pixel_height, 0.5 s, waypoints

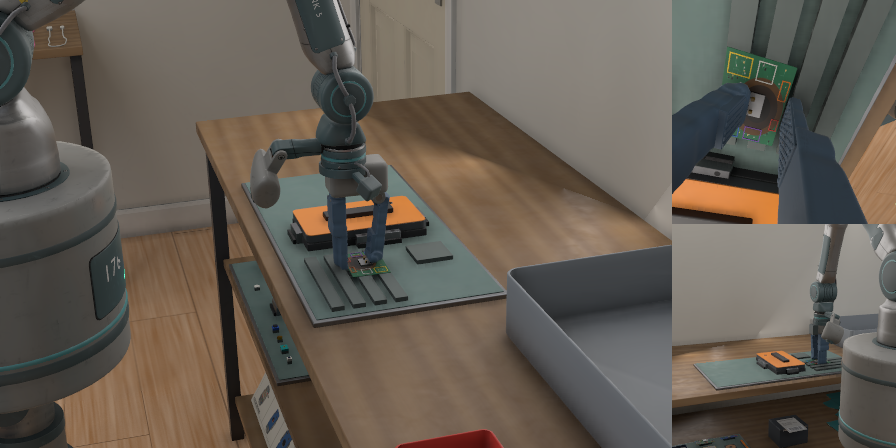R -11 675 1480, -1 100 -1, -98 -1 -22, 31. Base. Camera 706, -1 39 92, 100 4 0

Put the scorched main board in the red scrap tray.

R346259027500500500490 B500500500
